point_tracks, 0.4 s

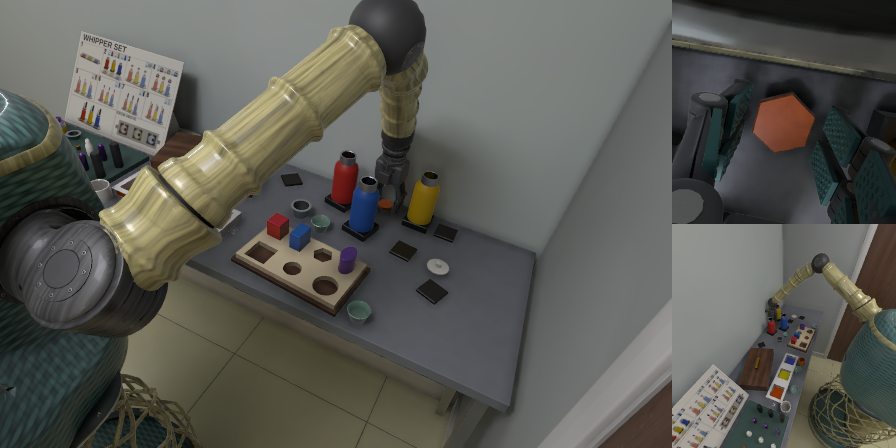R 149 -68 1274, -5 72 70, 83 42 -37, 58. Base. Camera 765, 10 -77 -63
0: (391.2, 166.7, 1.191)
1: (374.2, 194.5, 1.289)
2: (397.3, 205.0, 1.260)
base: (0.000, 0.000, 0.000)

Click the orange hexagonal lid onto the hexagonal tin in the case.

0: (391.3, 167.0, 1.191)
1: (378.3, 196.6, 1.284)
2: (393.2, 203.3, 1.265)
